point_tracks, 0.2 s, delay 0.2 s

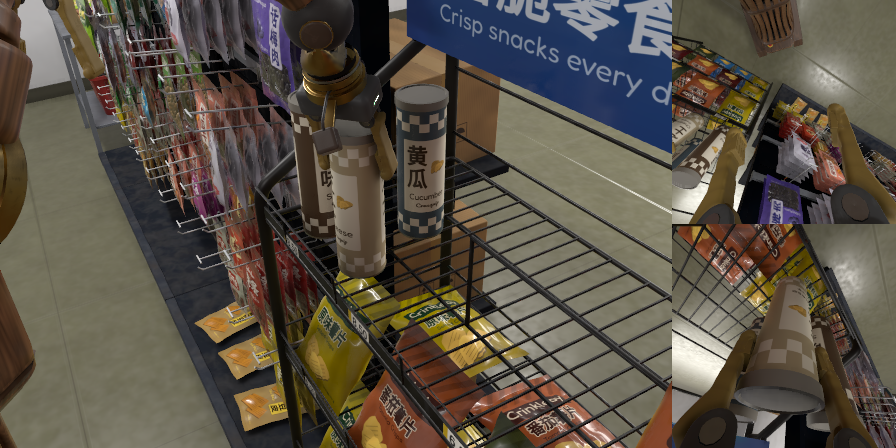R 26 -80 798, 21 61 76, -90 -18 39, 67. L -350 -198 797, 6 83 55, -95 -12 29, 100. Camera 533, -7 -83 -55
0: (335.4, 83.7, 0.706)
1: (388.4, 163.7, 0.781)
2: (324.2, 153.8, 0.815)
10: (21.4, -38.4, 0.731)
11: (14.1, 61.5, 0.814)
12: (93.8, 66.2, 0.780)

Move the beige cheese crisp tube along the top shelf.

0: (335.9, 84.6, 0.706)
1: (401.1, 166.5, 0.775)
2: (312.6, 152.3, 0.821)
10: (21.3, -38.3, 0.732)
11: (14.2, 61.6, 0.815)
12: (93.8, 66.2, 0.780)
